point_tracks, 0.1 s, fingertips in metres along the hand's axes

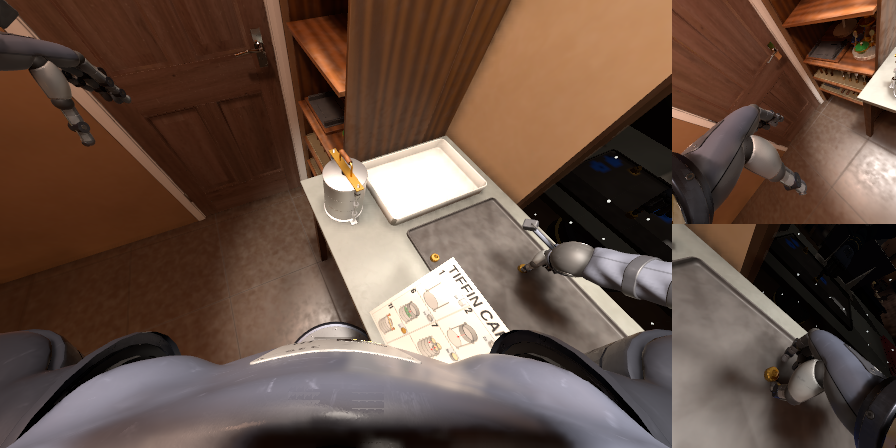R 583 121 665, 0 51 86, 90 -38 23, 23, tips 15 20 124, 15 73 126, 6 43 74, -10 40 66, -21 39 60. L -403 -189 391, 0 51 86, 1 86 -51, 96, tips 15 12 123, 21 -106 124, 4 -106 125, -13 -107 122, -28 -104 102. Base. Camera 1484, 0 -51 -86
0: (567.4, 246.8, 0.562)
1: (526.2, 266.7, 0.660)
2: (536.2, 260.6, 0.670)
3 thumb: (0.015, 0.020, 0.124)
4 index: (0.015, 0.073, 0.126)
5 middle: (0.006, 0.043, 0.074)
6 ring: (-0.010, 0.040, 0.066)
7 little: (-0.021, 0.039, 0.060)
10: (20.6, 28.3, 0.287)
11: (85.3, 137.0, 0.361)
12: (119.9, 95.7, 0.420)
13 thumb: (0.015, 0.012, 0.123)
14 index: (0.021, -0.106, 0.124)
15 middle: (0.004, -0.106, 0.125)
16 ring: (-0.013, -0.107, 0.122)
17 little: (-0.028, -0.104, 0.102)
base: (0.000, 0.000, 0.000)

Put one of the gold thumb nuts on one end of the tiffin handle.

0: (561.6, 249.0, 0.576)
1: (522.7, 267.7, 0.676)
2: (531.4, 262.5, 0.684)
3 thumb: (0.015, 0.024, 0.124)
4 index: (0.015, 0.068, 0.126)
6 ring: (-0.011, 0.040, 0.066)
10: (21.2, 28.4, 0.288)
11: (85.7, 136.8, 0.362)
12: (120.2, 95.6, 0.421)
